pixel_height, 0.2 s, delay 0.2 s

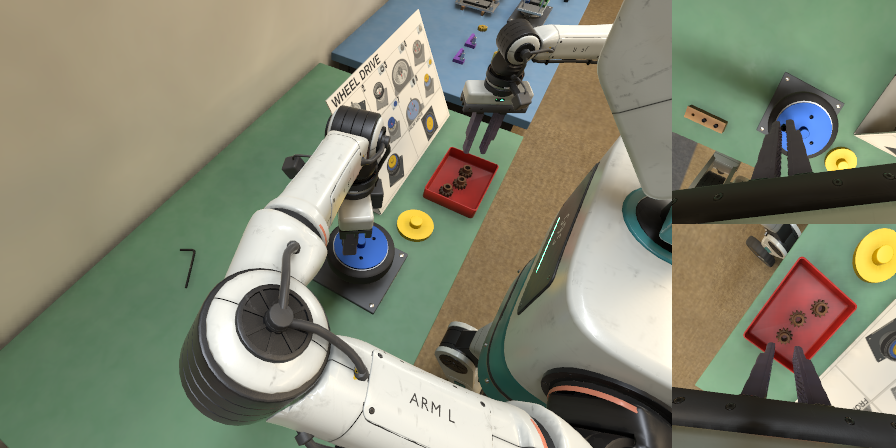R 332 636 666, 0 100 0, -100 0 3, 28. L 25 584 360, 0 100 -1, -7 1 100, 8. Base. Camera 730, 0 82 57, 100 0 0

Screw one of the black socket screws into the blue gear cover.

R474146094500500500500 L347224137501472500492 B500500500
